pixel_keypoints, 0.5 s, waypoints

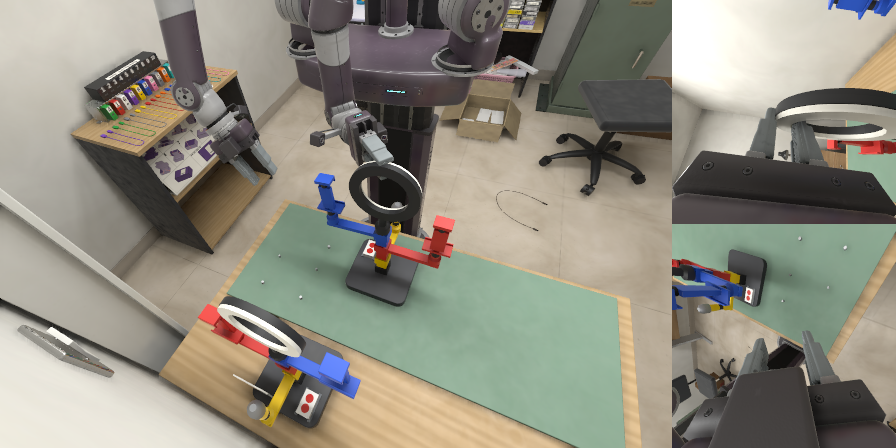R -177 -121 767, 54 68 49, -84 39 37, 47. L 87 -106 577, 34 66 -67, 18 65 74, 23. Base. Camera 765, -11 -62 -78

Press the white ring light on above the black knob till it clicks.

R391365498437416498416435498 L522366496548435513546391480 B500500500
